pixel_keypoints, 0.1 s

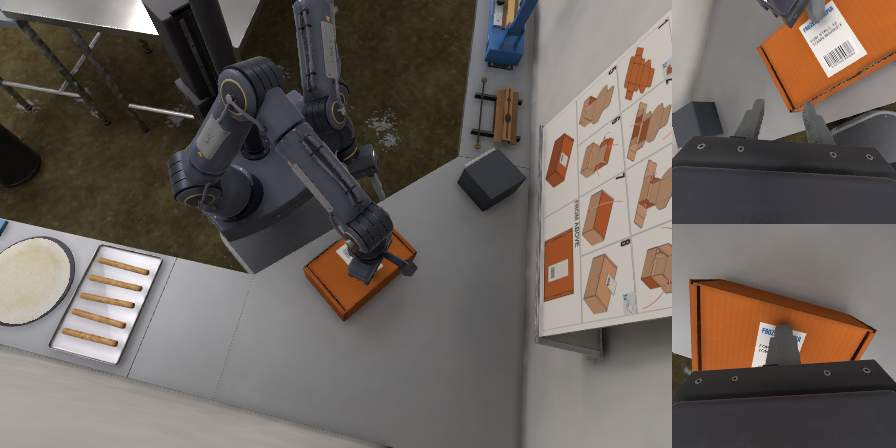R 81 107 882, 11 45 89, -50 80 -34, 0. L 76 -59 887, 45 68 58, -89 27 37, 48. Base. Camera 948, -2 -41 -91

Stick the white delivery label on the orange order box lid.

R533540505536564505532575505 L520382495518459496561430508 B500500500
